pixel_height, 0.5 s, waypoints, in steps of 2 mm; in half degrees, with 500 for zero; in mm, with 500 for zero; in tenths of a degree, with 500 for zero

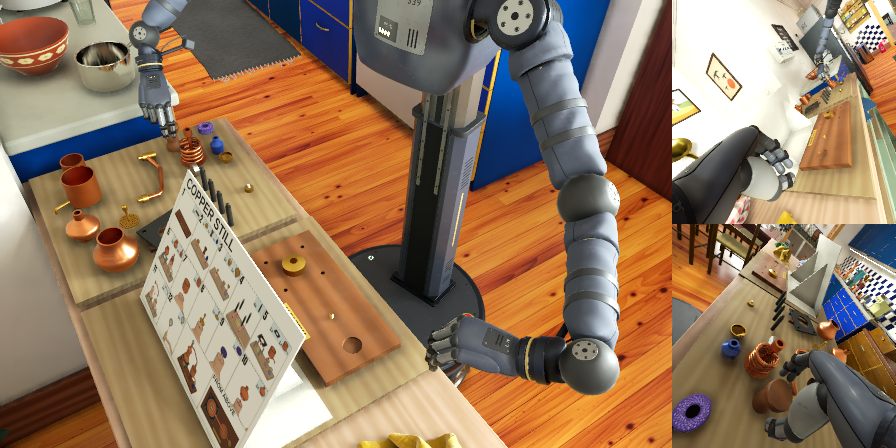R -430 872 1261, 0 100 0, 25 0 -97, 61, tips 15 9 124, 23 85 125, 6 85 125, -10 40 67, -22 39 60. L 169 792 524, -45 87 23, 77 50 -39, 4, tips 15 -37 124, 21 -56 125, 4 -56 126, -12 -57 122, -27 -59 109. Base. Camera 1758, 0 70 72, 100 0 0

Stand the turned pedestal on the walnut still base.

R168124443500500500482t500509500i500490500m501490500r500500499l500500500 L444352483500500500499t500500500i500500500m500500500r500500500l500500500 B500500499
